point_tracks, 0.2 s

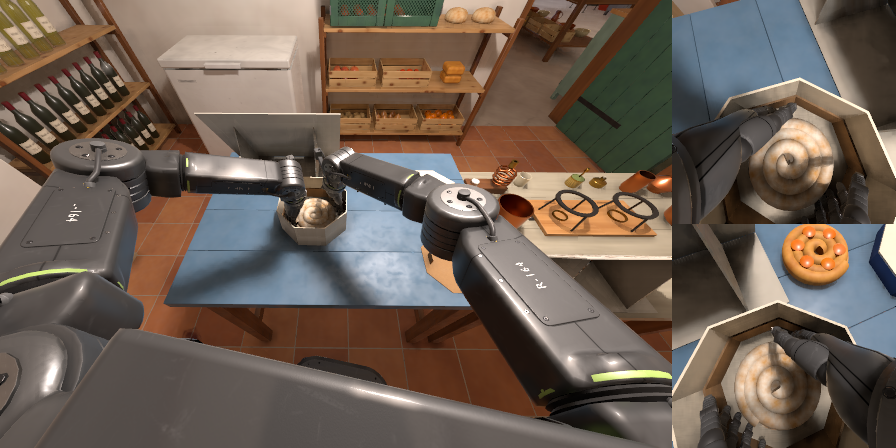R -61 -65 708, -70 49 51, 59 0 81, 32, tips 58 73 72, 28 114 88, 5 123 93, -18 115 89, -40 96 77. L -88 -56 702, 55 5 83, 75 -47 -47, 32, tips 58 -74 73, 28 -114 88, 5 -123 92, -18 -115 89, -40 -96 77. Base. Camera 599, 0 -59 -81
0: (343.2, 179.8, 0.647)
1: (310.2, 201.7, 0.687)
2: (321.1, 202.9, 0.730)
3: (0.058, 0.073, 0.072)
4: (0.028, 0.114, 0.088)
5: (0.005, 0.123, 0.093)
6: (-0.018, 0.115, 0.089)
7: (-0.040, 0.096, 0.077)
10: (277.8, 199.7, 0.602)
11: (312.8, 200.7, 0.690)
12: (301.4, 209.1, 0.714)
13: (0.058, -0.074, 0.073)
14: (0.028, -0.114, 0.088)
15: (0.005, -0.123, 0.092)
16: (-0.018, -0.115, 0.089)
17: (-0.040, -0.096, 0.077)
base: (0.000, 0.000, 0.000)

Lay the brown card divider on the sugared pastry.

0: (342.5, 179.2, 0.647)
1: (310.0, 201.2, 0.690)
2: (321.1, 202.6, 0.731)
3: (0.058, 0.074, 0.073)
5: (0.005, 0.123, 0.092)
6: (-0.019, 0.116, 0.088)
10: (278.0, 198.7, 0.602)
11: (312.7, 200.2, 0.692)
12: (301.1, 208.9, 0.715)
15: (0.005, -0.122, 0.092)
17: (-0.040, -0.097, 0.077)
